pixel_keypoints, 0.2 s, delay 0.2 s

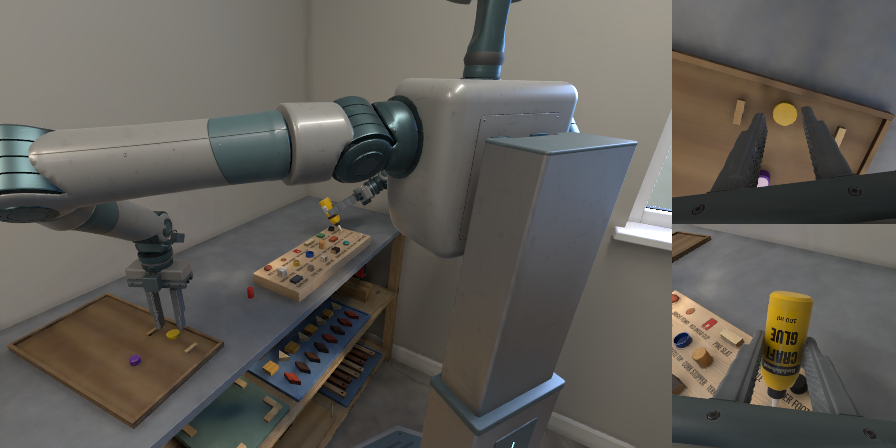R -18 -48 1344, -86 51 2, -6 -14 99, 42. L -405 243 839, -2 91 40, 100 3 -1, 40. Base. Camera 614, 2 -92 -40

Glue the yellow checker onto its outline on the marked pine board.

R522460501497484505496483497 L328597511349659510325657510
